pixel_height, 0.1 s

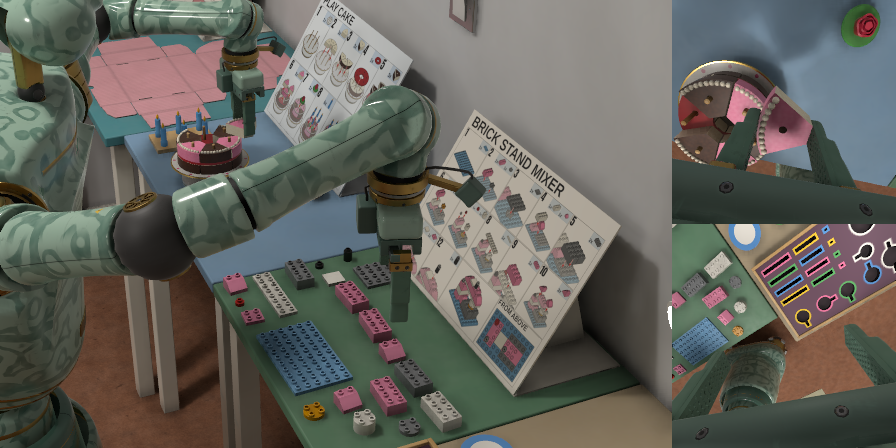R 74 742 1106, 0 100 0, 6 0 -100, 110. L -170 938 1940, 1 100 -1, 44 -1 -90, 45. Base. Camera 1081, 0 51 86, 100 -1 0

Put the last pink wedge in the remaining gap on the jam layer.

R392281339 L221114141500507501495 B500500500
